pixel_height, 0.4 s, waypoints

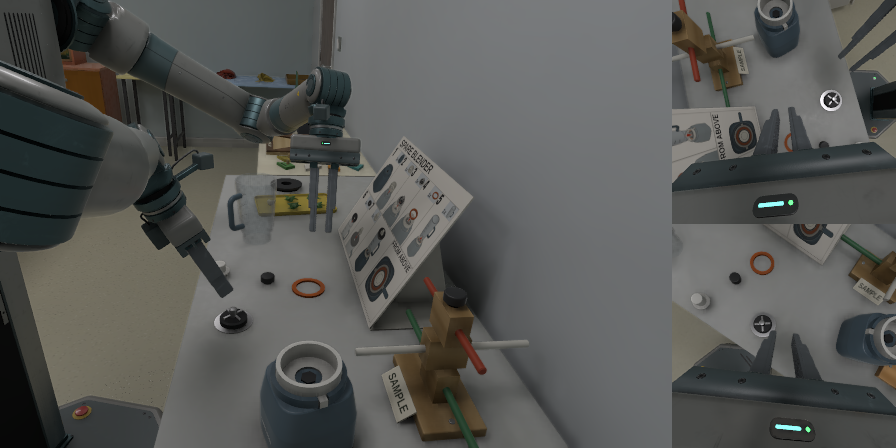R -173 410 634, 36 90 24, 56 0 -83, 29. L -8 349 752, 0 91 -40, -100 -2 -3, 18. Base. Camera 550, 3 42 91, 100 -6 0

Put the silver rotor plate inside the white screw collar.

R220285089500503500500 L322194210509477500500 B500500500
